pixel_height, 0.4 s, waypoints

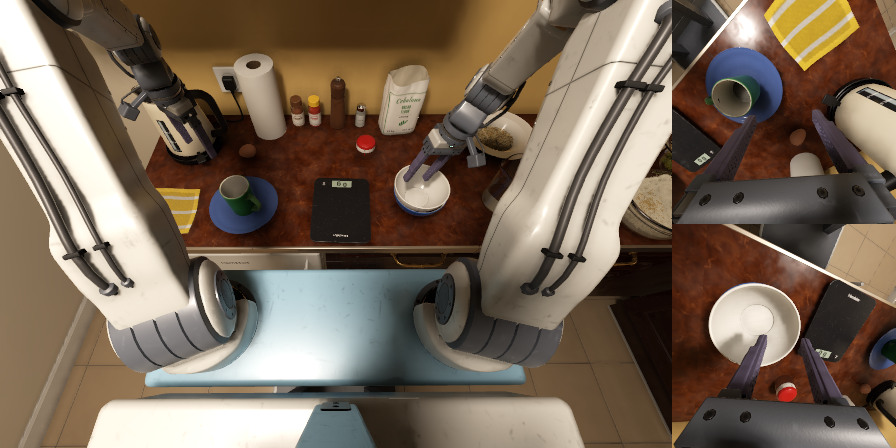R 206 527 416, -25 97 -1, -94 -25 -24, 48. L -346 492 486, 0 100 0, -83 0 56, 80. Camera 671, 0 88 47, 100 0 0

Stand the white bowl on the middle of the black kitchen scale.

R456175136496522505500 L198144180
